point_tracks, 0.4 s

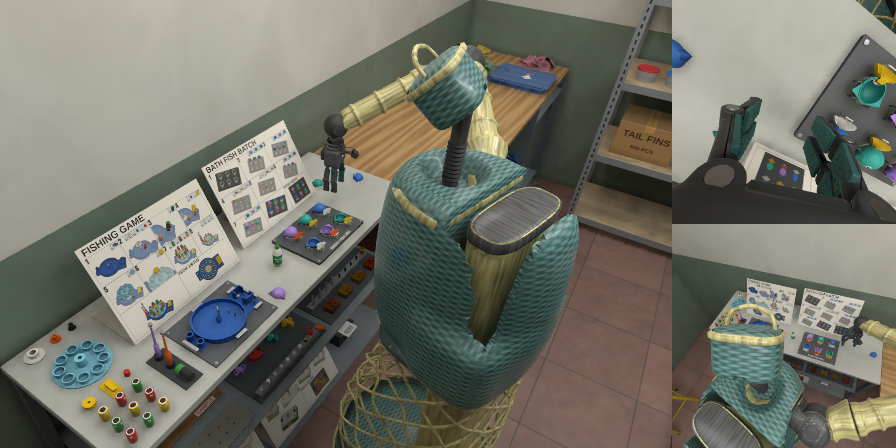R -8 -154 1911, -3 80 61, -34 56 -76, 67. Camera 1137, 3 -79 -61
0: (333.9, 153.0, 1.838)
1: (336.8, 175.7, 1.944)
2: (328.8, 187.4, 1.878)

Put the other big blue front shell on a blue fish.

0: (348.1, 140.7, 1.912)
1: (346.8, 162.6, 2.020)
2: (346.5, 174.6, 1.950)
